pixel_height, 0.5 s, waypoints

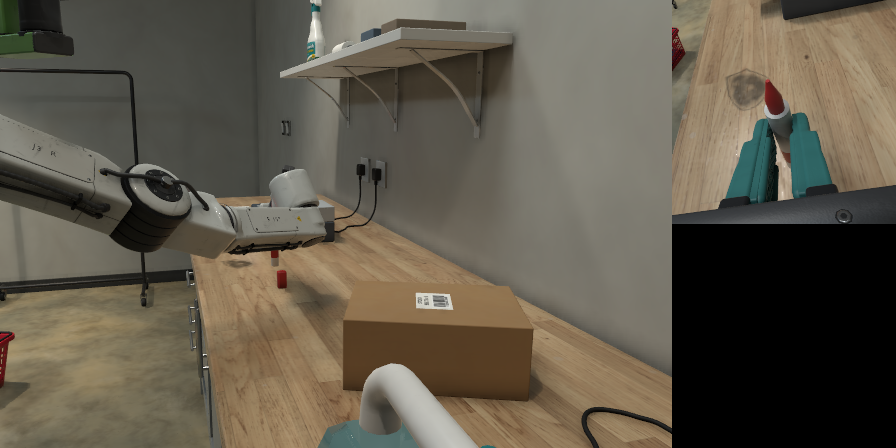R -133 256 1222, -25 51 83, 96 0 29, 16. Camera 361, 0 19 98, 100 0 0

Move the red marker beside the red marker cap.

R275244079500500500484
